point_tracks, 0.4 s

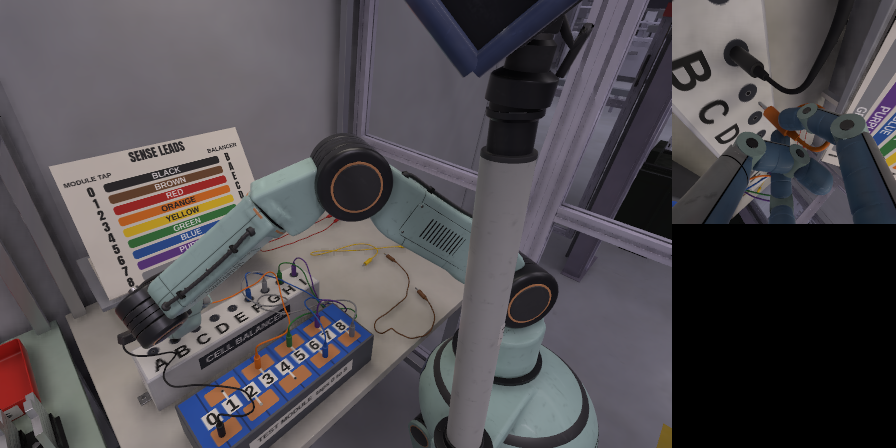R -313 185 771, -18 21 96, 1 -98 22, 18, tips 0 28 100, 8 -1 141, -14 4 145. Base. Camera 742, 3 -84 -54
0: (173.9, 311.0, 0.656)
1: (186.9, 319.0, 0.767)
2: (188.6, 300.8, 0.775)
3: (0.000, 0.028, 0.100)
4: (0.008, -0.001, 0.141)
5: (-0.014, 0.004, 0.145)
base: (0.000, 0.000, 0.000)

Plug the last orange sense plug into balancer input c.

0: (179.4, 310.2, 0.658)
1: (187.9, 316.0, 0.768)
2: (188.1, 305.0, 0.773)
4: (-0.008, -0.001, 0.132)
5: (-0.001, 0.000, 0.139)
